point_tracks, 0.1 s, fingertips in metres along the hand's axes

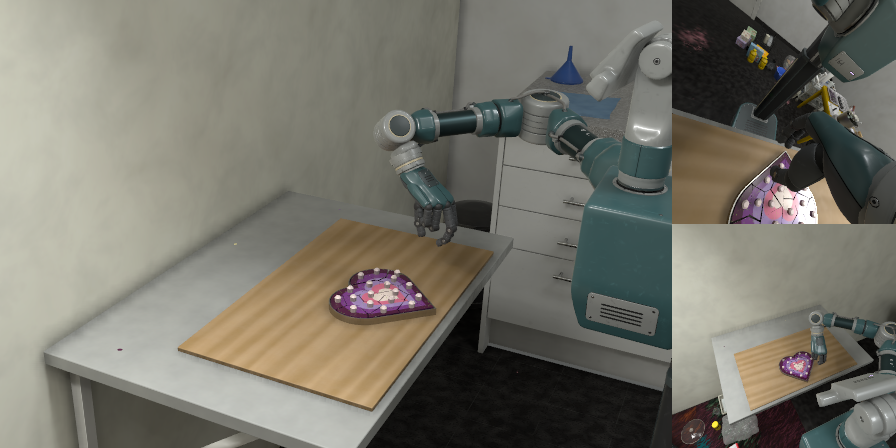R 193 21 1711, -4 92 40, 73 30 -62, 35, tips 15 22 124, 24 72 125, 6 72 125, -10 40 65, -21 39 60. Base. Camera 849, 2 -91 -41
0: (436.6, 177.6, 1.663)
1: (420.4, 229.4, 1.728)
2: (442.4, 237.9, 1.693)
3 thumb: (0.015, 0.022, 0.124)
4 index: (0.024, 0.072, 0.125)
5 middle: (0.006, 0.072, 0.125)
6 ring: (-0.010, 0.040, 0.065)
7 little: (-0.021, 0.039, 0.060)
base: (0.000, 0.000, 0.000)

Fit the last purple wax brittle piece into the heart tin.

0: (440.4, 162.7, 1.671)
1: (425.7, 213.8, 1.742)
2: (446.7, 224.2, 1.696)
3 thumb: (0.015, 0.019, 0.124)
4 index: (0.024, 0.075, 0.125)
5 middle: (0.006, 0.075, 0.125)
6 ring: (-0.010, 0.041, 0.066)
